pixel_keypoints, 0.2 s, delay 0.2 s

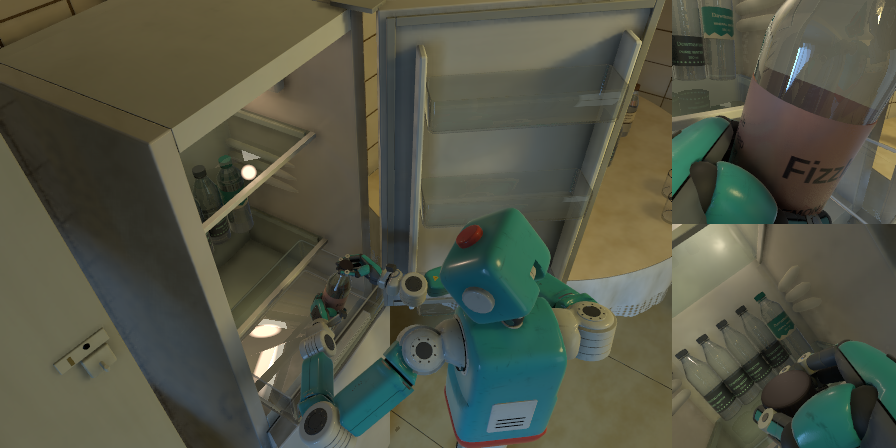R 10 96 1175, -98 13 -15, -20 -71 68, 10, tips 10 21 80, 11 43 81, 0 39 81, -7 32 40, -14 28 34. L -1 183 1269, 60 -14 79, 67 62 -41, 46, tips 8 -4 82, 13 -62 83, 2 -57 84, -9 -59 81, -19 -61 71. Camera 2143, -7 -72 -69

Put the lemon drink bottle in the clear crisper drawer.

R556555498504570503502559498t506535473i502483492m504489492r500499500l500500500 L469642494505625503489604495t506455484i501516501m501517496r501509500l501504501
